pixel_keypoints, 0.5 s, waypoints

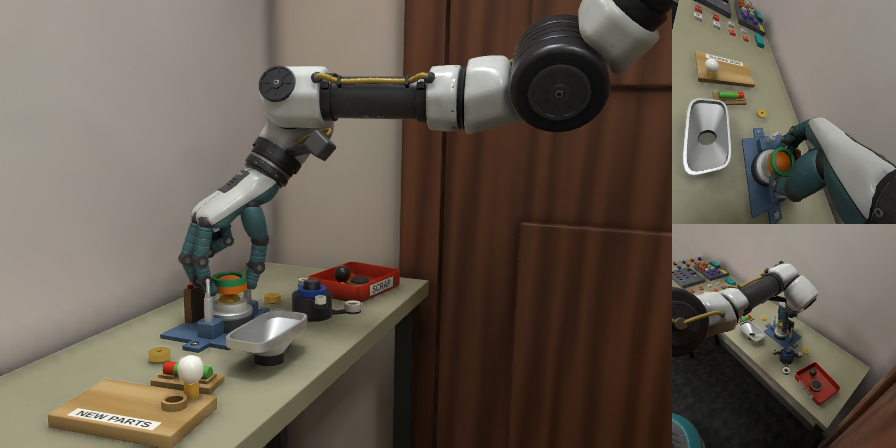R -131 70 836, 0 98 18, -90 8 -42, 36, tips 15 20 124, 23 71 126, 6 71 125, -10 43 56, -22 42 51. Base. Camera 284, 0 -98 -18

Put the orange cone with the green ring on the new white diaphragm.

R390450503409591499377596507t501510499i499493499m500496499r500500500l500500500 B500500500
